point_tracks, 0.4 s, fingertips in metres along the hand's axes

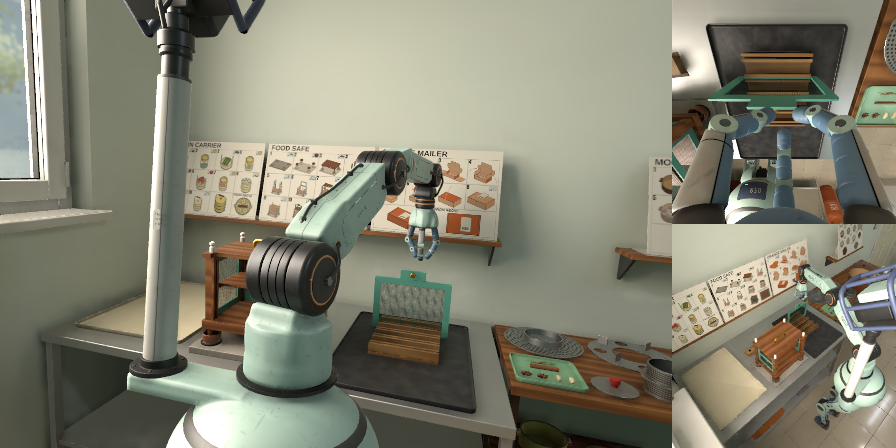R 268 97 1275, -4 98 17, 69 15 -70, 23, tips 0 -20 146, 17 10 147, -17 10 146. Base. Camera 533, 5 -99 -14
0: (423.0, 216.2, 1.254)
1: (414.3, 252.4, 1.290)
2: (425.9, 255.2, 1.260)
3 thumb: (0.000, -0.020, 0.146)
4 index: (0.017, 0.010, 0.147)
5 middle: (-0.017, 0.010, 0.146)
base: (0.000, 0.000, 0.000)

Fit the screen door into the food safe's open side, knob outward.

0: (421.7, 222.9, 1.254)
1: (413.4, 258.8, 1.291)
2: (424.9, 261.8, 1.261)
4 index: (0.017, 0.009, 0.146)
5 middle: (-0.017, 0.010, 0.147)
